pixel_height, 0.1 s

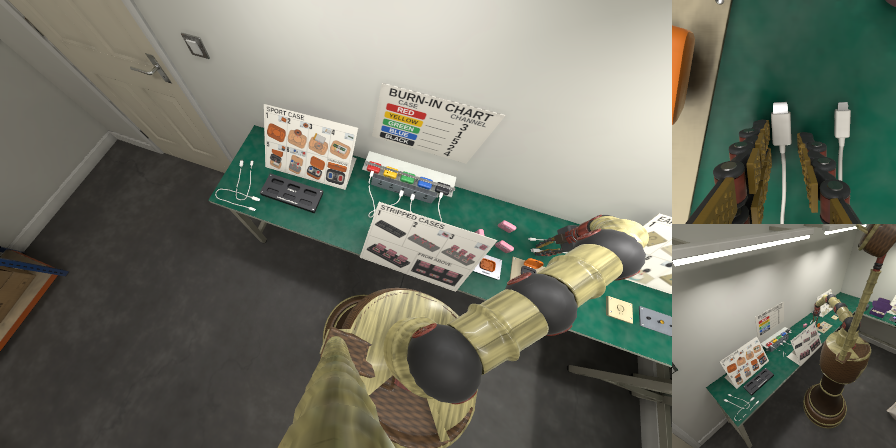R 891 1074 294, 0 100 0, 4 0 100, 24. Base. Camera 1094, 0 93 36, 100 0 0

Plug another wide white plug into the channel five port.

R540249016499500500476 B500500500
